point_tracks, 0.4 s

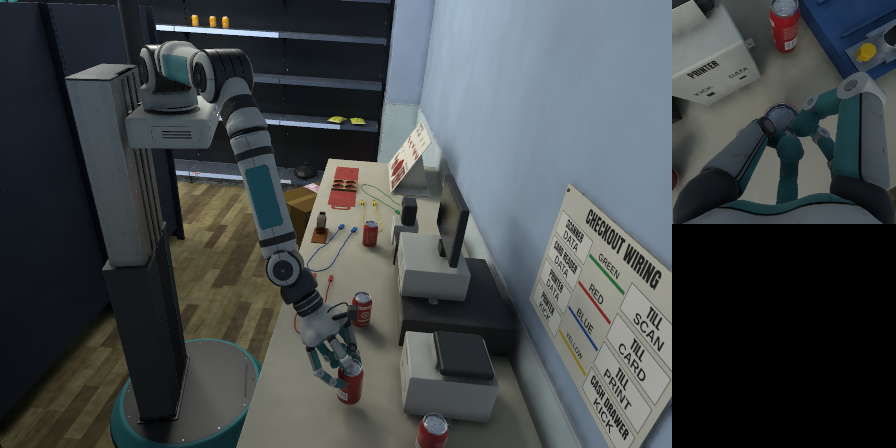R 29 301 838, 52 85 6, -85 51 12, 34, tips 0 22 112, 25 -8 108, 19 24 148, 16 -15 85, -33 -12 149. Base. Camera 760, 5 -88 -46
0: (318.6, 320.3, 0.831)
1: (360.4, 362.9, 0.835)
2: (337.9, 375.3, 0.841)
3: (0.000, 0.022, 0.112)
4: (0.025, -0.008, 0.108)
5: (0.019, 0.024, 0.148)
6: (0.016, -0.015, 0.085)
7: (-0.033, -0.012, 0.149)
base: (0.000, 0.000, 0.000)

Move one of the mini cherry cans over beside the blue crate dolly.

0: (300.9, 337.0, 0.785)
1: (345.1, 381.9, 0.790)
2: (322.2, 394.4, 0.796)
3: (0.000, 0.032, 0.090)
4: (0.025, -0.009, 0.109)
5: (0.010, 0.016, 0.144)
6: (0.013, -0.017, 0.093)
7: (-0.021, -0.006, 0.145)
